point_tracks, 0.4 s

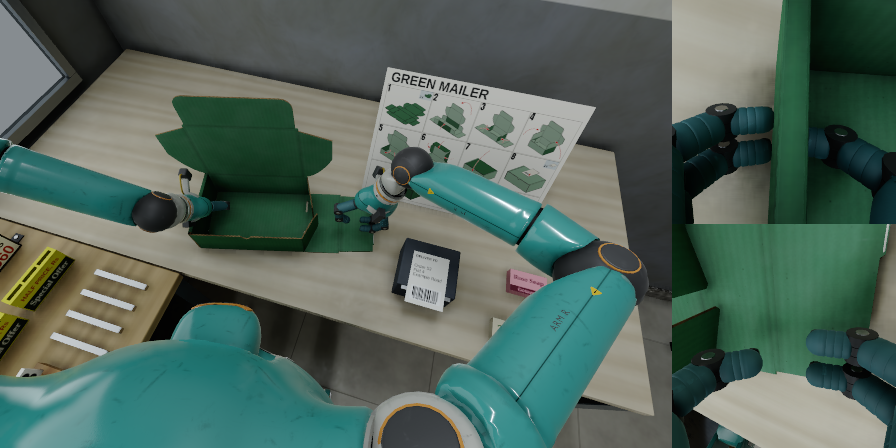R 40 -1 746, -39 41 82, 92 22 33, 26, tips 0 -22 129, 12 21 131, -12 21 131. L -314 -50 805, 5 -12 99, 100 1 -5, 7, tips 0 11 128, 12 -13 130, -12 -14 130. Base. Camera 706, 1 -47 -88
0: (377.9, 198.2, 0.647)
1: (343.2, 220.3, 0.738)
2: (360.9, 224.6, 0.754)
3: (0.000, -0.022, 0.129)
4: (0.012, 0.021, 0.131)
5: (-0.012, 0.021, 0.131)
10: (186.5, 206.6, 0.686)
11: (216.1, 203.3, 0.805)
12: (205.7, 203.2, 0.806)
13: (0.000, 0.011, 0.128)
14: (0.012, -0.013, 0.130)
15: (-0.012, -0.014, 0.130)
base: (0.000, 0.000, 0.000)

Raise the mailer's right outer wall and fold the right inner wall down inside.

0: (349.6, 202.2, 0.637)
1: (309.2, 220.6, 0.714)
2: (326.3, 226.6, 0.737)
3: (0.000, -0.022, 0.130)
4: (0.012, 0.021, 0.130)
10: (189.9, 211.6, 0.702)
11: (217.1, 205.9, 0.820)
12: (207.8, 205.8, 0.821)
13: (0.000, 0.010, 0.128)
14: (0.012, -0.012, 0.130)
15: (-0.012, -0.011, 0.130)
